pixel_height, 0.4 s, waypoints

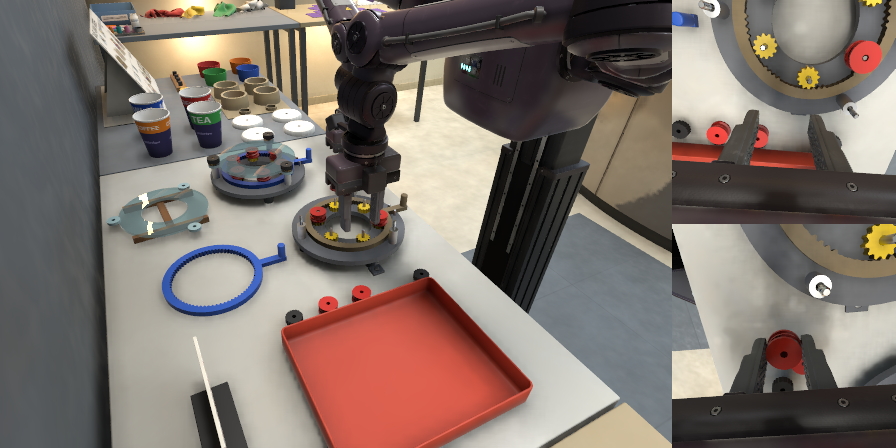R 41 465 831, 0 100 0, -90 0 -43, 31. L 46 411 578, 0 100 0, 90 0 44, 46. Base. Camera 519, 1 59 81, 100 -1 0

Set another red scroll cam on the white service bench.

R350182030500500501485 L378198098500500500500 B500500500
